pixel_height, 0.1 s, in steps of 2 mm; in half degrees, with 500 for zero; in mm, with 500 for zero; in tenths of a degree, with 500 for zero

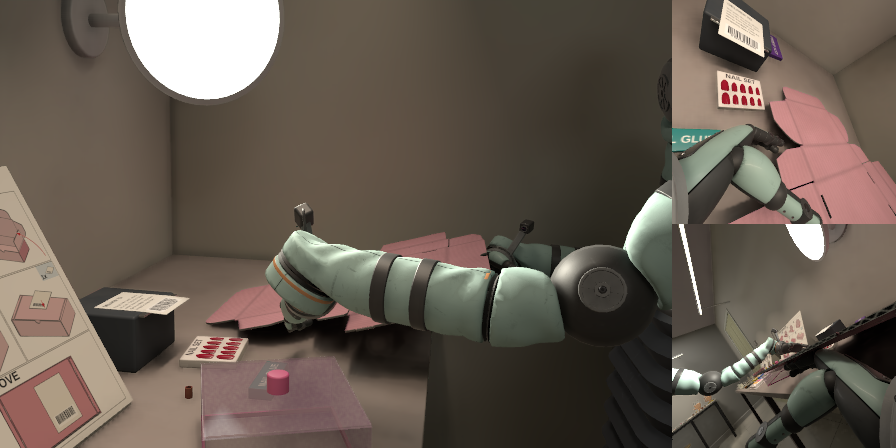R 261 249 1006, 20 4 -98, -96 -17 -20, 81, tips 13 -11 103, 18 89 104, 4 89 105. L -4 254 865, 53 16 83, 69 -65 -32, 81, tips 13 10 103, 18 -89 104, 3 -90 106. Base. Camera 1120, 0 17 98, 100 -3 0

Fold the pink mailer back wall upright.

R498272436500500500500t500500500i500500500m500500500 L330306423498501500500t500500500i500500500m500500499
